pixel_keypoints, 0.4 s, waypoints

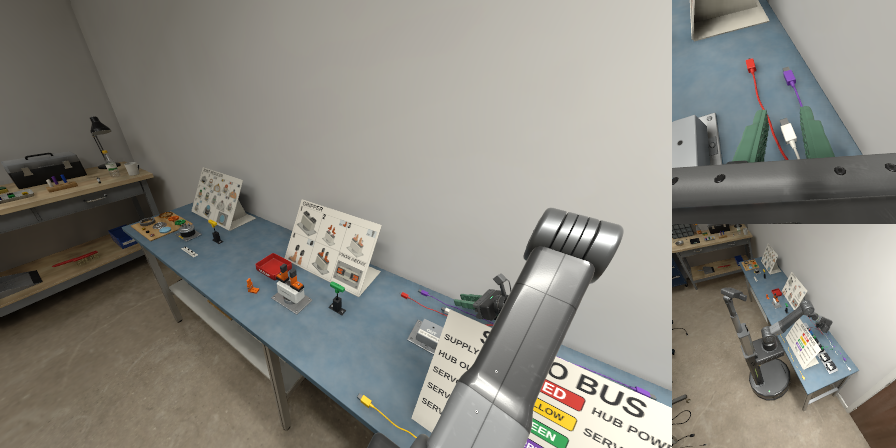R 435 264 871, -52 11 84, 79 -31 53, 31. Base. Camera 755, 0 -87 -50

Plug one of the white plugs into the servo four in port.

R648628551611625544618614544 B500500500
